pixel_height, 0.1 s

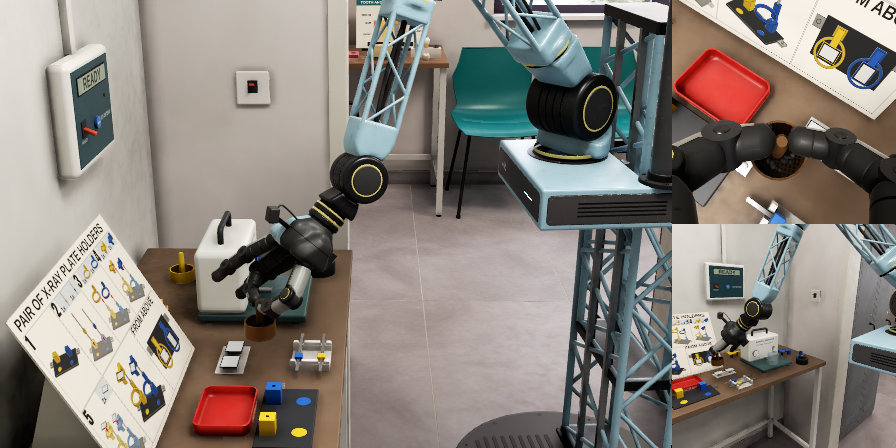R -141 648 1365, -63 71 -31, -48 -4 88, 8, tips 0 -18 157, 30 101 173, 0 13 160, -30 100 173. Base. Camera 787, 0 35 94, 100 1 0

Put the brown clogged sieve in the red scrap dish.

R238324135499493501492t500505498i500494503m500492496r500495503 B500500500
